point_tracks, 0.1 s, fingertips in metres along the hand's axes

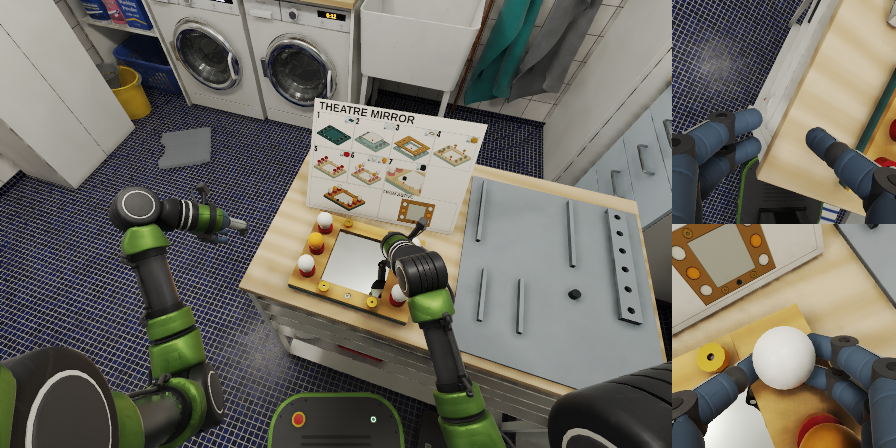R 187 60 830, 39 3 92, 77 54 -34, 23, tips 0 -20 144, 12 22 146, -12 18 144. L -249 24 793, 19 27 94, 98 -16 -15, 32, tips 0 25 146, 12 -24 147, -12 -24 146. Base. Head 0 57. Camera 792, 0 -54 -84
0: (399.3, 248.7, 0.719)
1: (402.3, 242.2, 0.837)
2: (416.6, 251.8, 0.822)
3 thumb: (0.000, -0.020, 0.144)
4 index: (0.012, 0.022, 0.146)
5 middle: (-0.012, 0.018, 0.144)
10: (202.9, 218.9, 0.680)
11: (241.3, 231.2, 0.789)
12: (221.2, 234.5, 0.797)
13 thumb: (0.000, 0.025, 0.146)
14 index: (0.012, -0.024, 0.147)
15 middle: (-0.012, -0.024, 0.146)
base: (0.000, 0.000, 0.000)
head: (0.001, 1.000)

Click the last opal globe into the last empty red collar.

0: (399.2, 249.9, 0.722)
1: (404.5, 245.1, 0.837)
2: (413.8, 251.3, 0.827)
3 thumb: (0.000, -0.015, 0.143)
4 index: (0.012, 0.017, 0.145)
5 middle: (-0.012, 0.019, 0.145)
10: (202.8, 219.1, 0.679)
11: (241.2, 231.4, 0.789)
12: (221.2, 234.7, 0.797)
